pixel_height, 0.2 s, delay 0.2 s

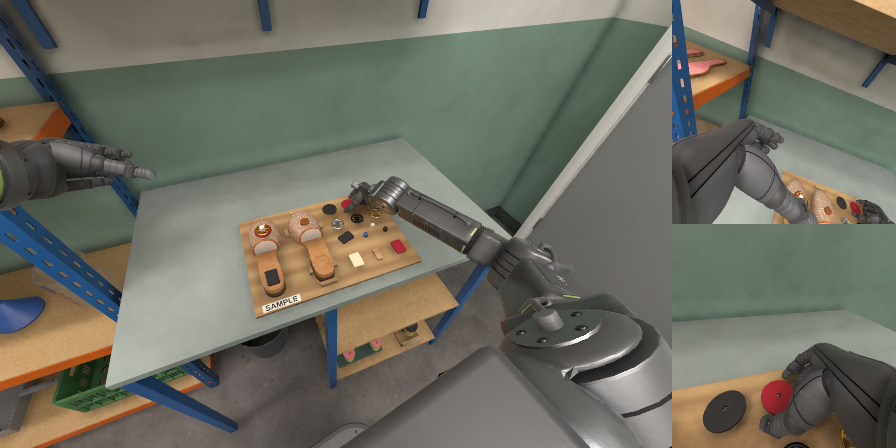R 40 535 593, -60 79 15, 24 0 97, 33, tips 13 8 105, 13 71 105, 5 37 63, -9 34 56, -18 33 50. L -268 202 299, 62 55 56, 74 -18 -65, 81, tips 13 10 103, 18 -89 104, 3 -89 105, -11 -90 102, -24 -88 86. Camera 561, 0 73 69, 100 0 0

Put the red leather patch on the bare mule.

R348203023500500500495t500505500i500495500m500500500r500500500l500500500 L133164359500500500500
